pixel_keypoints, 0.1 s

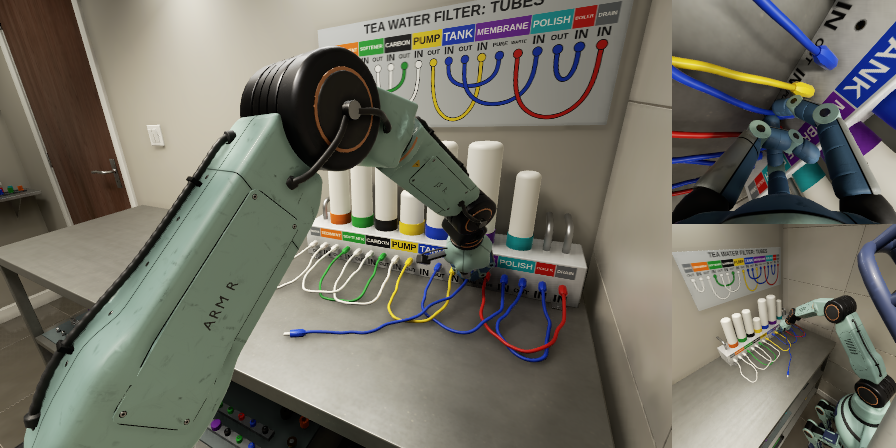R 299 109 743, 34 56 76, 36 -82 44, 22, tips 0 29 102, 9 -11 139, -9 -11 138. Base. Camera 430, -6 -93 -35

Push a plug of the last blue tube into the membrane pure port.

R629533494629582497632563492t500500501i483510495m517510495 B500500500
